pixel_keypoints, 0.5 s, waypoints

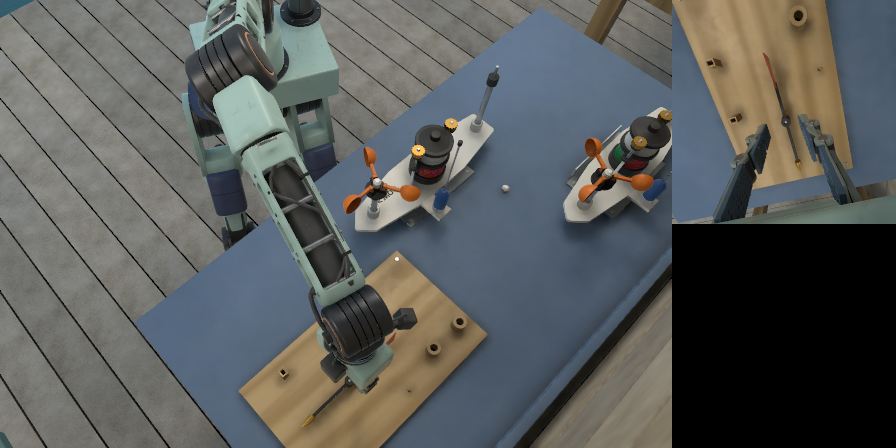R 27 239 903, 1 45 89, 68 66 -33, 46. Base. Camera 1004, 0 -47 -88

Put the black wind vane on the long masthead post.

R517696522502701518528745518 B500500500
